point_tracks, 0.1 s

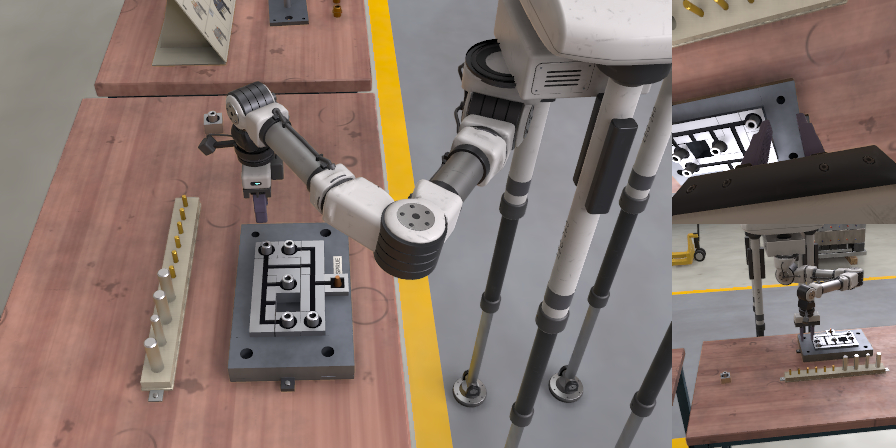R -135 -29 1381, 1 72 69, -5 -69 72, 35. Base. Camera 1895, -1 -72 -70
0: (255.1, 155.1, 1.297)
1: (260.3, 217.2, 1.361)
2: (260.9, 196.7, 1.400)
base: (0.000, 0.000, 0.000)

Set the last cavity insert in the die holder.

0: (243.9, 134.6, 1.345)
1: (249.5, 195.4, 1.409)
2: (250.2, 176.1, 1.448)
